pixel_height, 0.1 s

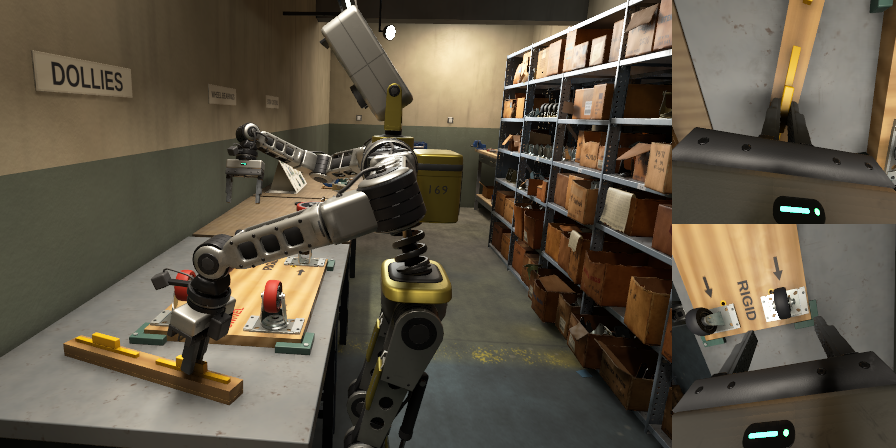R -280 263 1463, -3 95 -31, -100 0 8, 80. L -237 424 752, -27 96 11, 39 0 92, 11. Base. Camera 470, 1 22 97, 100 -3 0

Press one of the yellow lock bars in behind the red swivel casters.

L191361047500500500489 B500500500
